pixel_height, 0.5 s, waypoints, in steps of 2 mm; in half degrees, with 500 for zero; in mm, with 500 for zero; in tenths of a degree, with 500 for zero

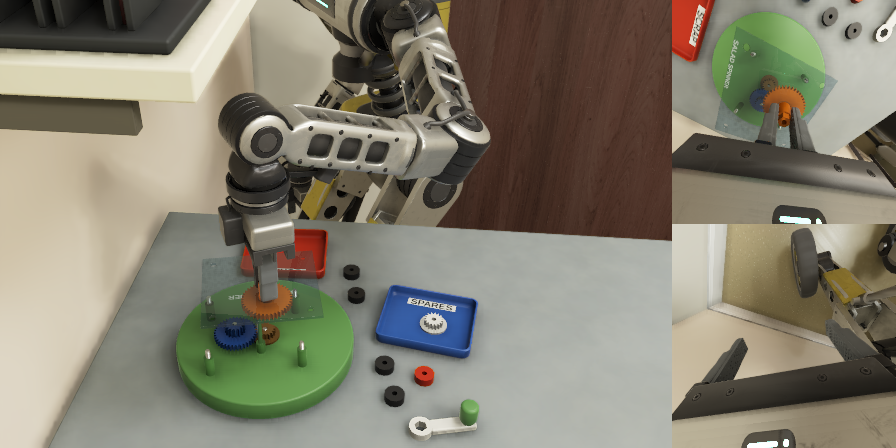R -89 1073 1535, 0 100 0, 45 0 -89, 110. L -82 548 650, 0 100 0, 34 0 -94, 16. Base. Camera 1532, 0 58 82, 100 0 0

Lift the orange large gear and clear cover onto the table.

R300219229 L434301496500500500484
